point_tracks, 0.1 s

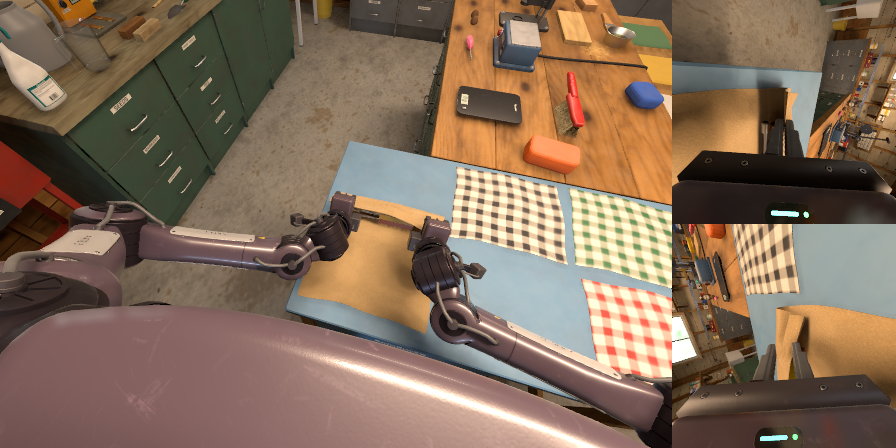R 220 10 662, 23 -36 90, -17 90 40, 22. L 32 -47 706, 23 -37 90, 17 -90 -41, 2. Base. Camera 1518, 0 -52 -86
0: (430.2, 249.7, 0.553)
1: (428.5, 219.4, 0.653)
2: (423.2, 235.1, 0.670)
10: (336.9, 221.6, 0.598)
11: (348.2, 200.7, 0.702)
12: (346.6, 208.7, 0.711)
base: (0.000, 0.000, 0.000)

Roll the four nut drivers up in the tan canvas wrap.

0: (430.5, 246.3, 0.540)
1: (428.8, 215.2, 0.641)
2: (421.4, 238.5, 0.662)
10: (336.9, 221.5, 0.599)
11: (348.1, 201.0, 0.702)
12: (346.6, 208.2, 0.711)
